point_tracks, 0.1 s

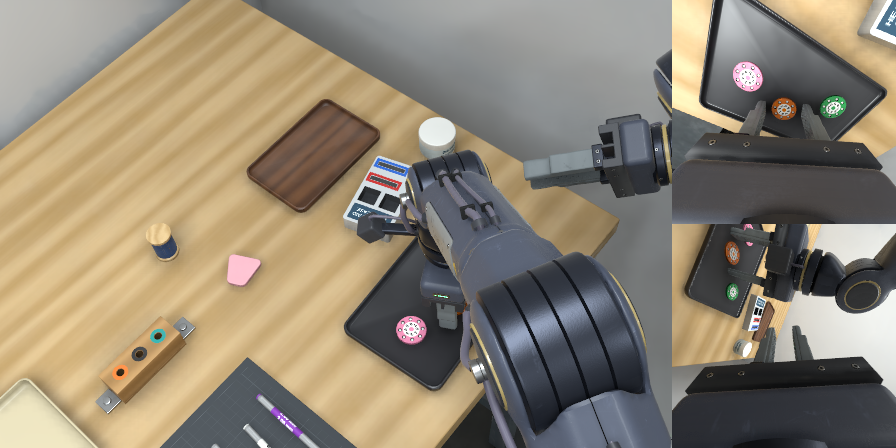R 222 -55 922, -91 13 40, -42 -25 -87, 24. L 141 88 1010, 13 55 83, 26 -82 50, 52. Camera 922, -9 -54 -84
0: (653.3, 155.5, 0.874)
1: (541.6, 179.0, 0.941)
2: (533.4, 167.2, 0.903)
10: (450.0, 244.0, 0.911)
11: (457.4, 271.1, 1.028)
12: (446.4, 322.8, 0.992)

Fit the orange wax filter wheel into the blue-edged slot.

0: (653.4, 155.4, 0.874)
1: (541.7, 178.9, 0.941)
2: (533.5, 167.1, 0.903)
10: (450.1, 244.3, 0.911)
11: (454.5, 285.4, 1.018)
12: (449.6, 308.2, 1.002)
